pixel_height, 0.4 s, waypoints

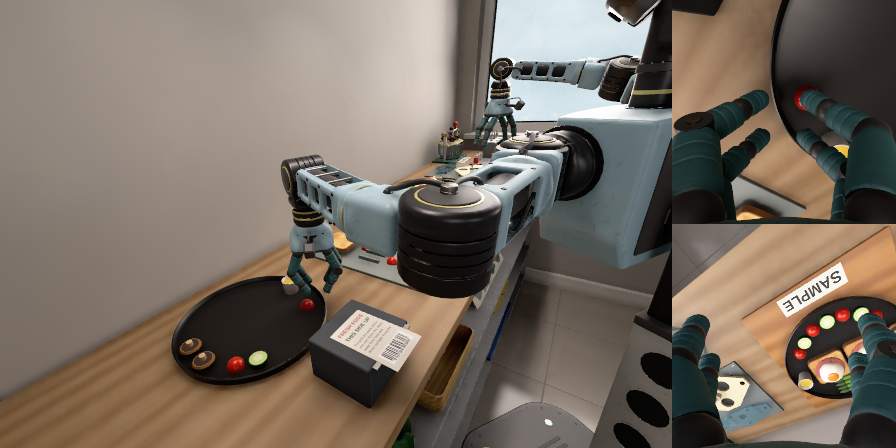R 534 199 1096, 0 100 0, -94 0 -35, 112, tips 19 -66 131, 19 66 131, -19 66 131, -19 -66 131. L -68 351 533, -1 100 -1, -100 -1 -3, 23, tips 19 20 131, 19 -19 131, -19 -20 131, -19 19 131. Base. Camera 418, -3 39 92, 100 8 0

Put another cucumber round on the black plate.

R494139219500500500500 L360247066501521499501t500501500i500500500m500500500r500500500 B500500500
